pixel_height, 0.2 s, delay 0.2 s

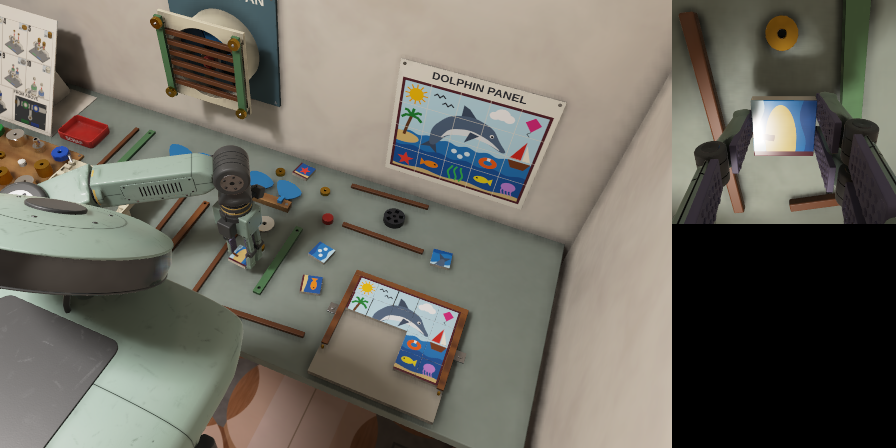R -162 985 762, 0 100 0, 87 0 -49, 44. Base. Camera 1040, 3 76 65, 100 -4 0

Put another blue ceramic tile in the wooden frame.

R279264070500555501494
